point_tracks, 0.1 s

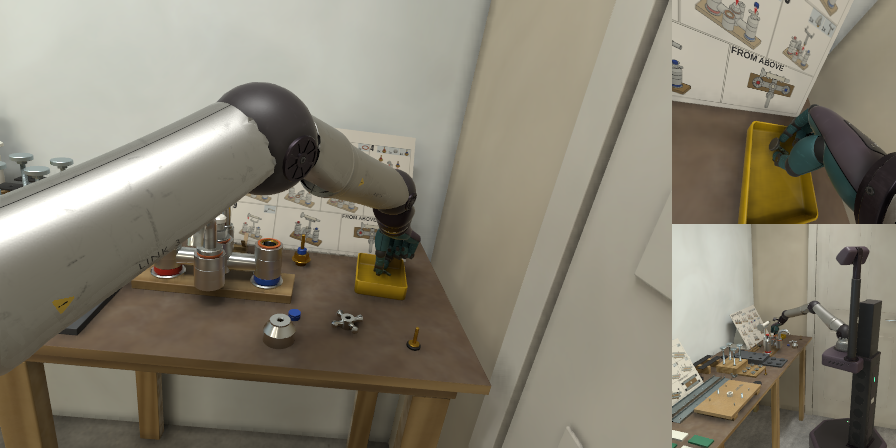R 100 90 864, -18 89 43, 49 -30 82, 8, tips 15 30 124, 15 64 125, 7 43 71, -10 41 62, -22 40 56. Base. Camera 407, 12 -92 -36
0: (395.6, 214.9, 0.813)
1: (379.3, 267.7, 0.853)
2: (384.5, 262.7, 0.876)
3: (0.015, 0.030, 0.124)
4: (0.015, 0.064, 0.125)
5: (0.007, 0.043, 0.071)
6: (-0.010, 0.041, 0.062)
7: (-0.022, 0.040, 0.056)
base: (0.000, 0.000, 0.000)

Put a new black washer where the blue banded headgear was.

0: (397.7, 202.5, 0.804)
1: (381.1, 256.6, 0.844)
2: (386.3, 251.7, 0.867)
5: (0.007, 0.043, 0.073)
6: (-0.010, 0.041, 0.064)
7: (-0.021, 0.039, 0.059)
